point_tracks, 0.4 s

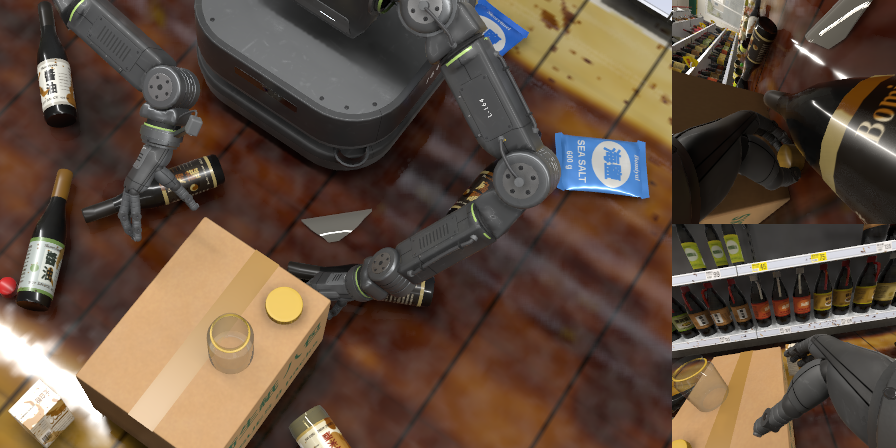R -265 -7 1608, 34 85 39, -84 46 -27, 81, tips 13 -10 103, 18 89 104, 4 90 105, -10 90 102, -23 87 86. L -30 157 1926, -27 70 66, 89 44 -11, 28, tips 12 -20 104, 20 -60 105, 5 -60 105, -8 -33 50, -18 -33 45. Camera 1846, 8 -39 -92
0: (130.5, 150.1, 1.561)
1: (192.0, 203.6, 1.622)
2: (134.1, 233.7, 1.595)
3: (0.013, -0.010, 0.103)
4: (0.018, 0.089, 0.104)
5: (0.004, 0.090, 0.105)
6: (-0.010, 0.090, 0.102)
7: (-0.023, 0.087, 0.086)
10: (336.3, 263.9, 1.847)
11: (330.5, 313.7, 1.924)
12: (307.5, 302.0, 1.929)
13: (0.012, -0.020, 0.104)
14: (0.020, -0.060, 0.105)
15: (0.005, -0.060, 0.105)
16: (-0.008, -0.033, 0.050)
17: (-0.018, -0.033, 0.045)

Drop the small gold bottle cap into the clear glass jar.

3: (0.012, -0.010, 0.103)
7: (-0.023, 0.088, 0.086)
10: (338.0, 258.8, 1.833)
11: (328.5, 307.3, 1.910)
12: (312.4, 299.2, 1.914)
13: (0.014, -0.038, 0.099)
14: (0.019, -0.050, 0.103)
15: (0.005, -0.051, 0.102)
16: (-0.008, -0.035, 0.048)
17: (-0.018, -0.035, 0.043)
